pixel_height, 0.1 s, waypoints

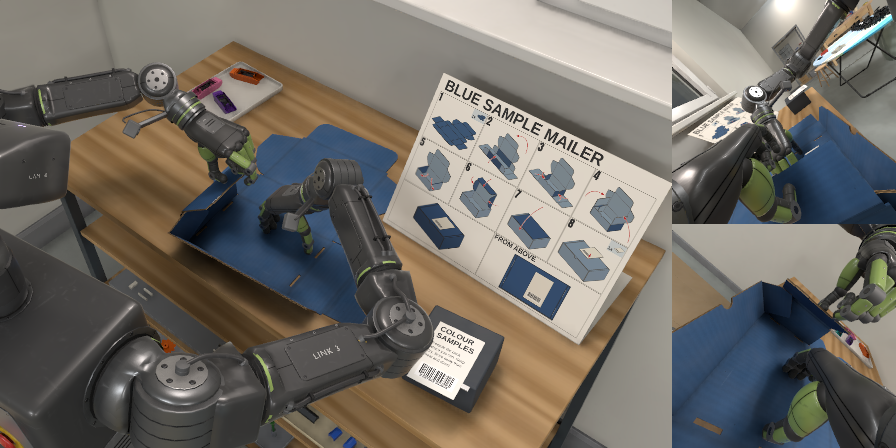R -93 983 879, 0 100 0, -81 0 59, 77, tips 14 0 124, 21 93 125, 4 89 124, -12 95 122, -27 96 107. L -178 885 917, 31 93 -20, -78 37 50, 30, tips 16 -16 107, 16 -79 107, 6 -43 74, -10 -40 66, -21 -39 59. Base. Camera 999, 0 73 68, 100 0 0

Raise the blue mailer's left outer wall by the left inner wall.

R286240009498501499501t501502500i500499500m499504501r500501500l500501500 L208166122502500503500t500501500i500500500m500500500r500500499l500500499 B500500500
